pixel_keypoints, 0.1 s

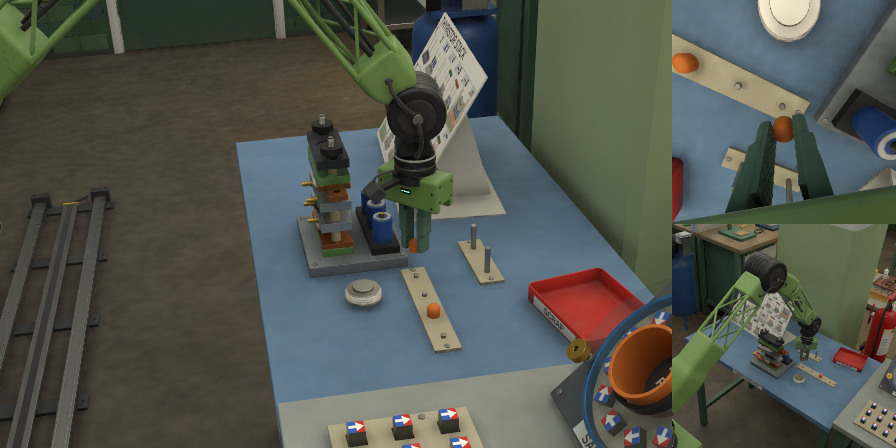R 126 41 1501, 4 89 46, -77 -27 58, 18. Base. Camera 793, -5 -89 -46

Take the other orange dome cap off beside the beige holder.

R577446503584550507573545499 B500500500
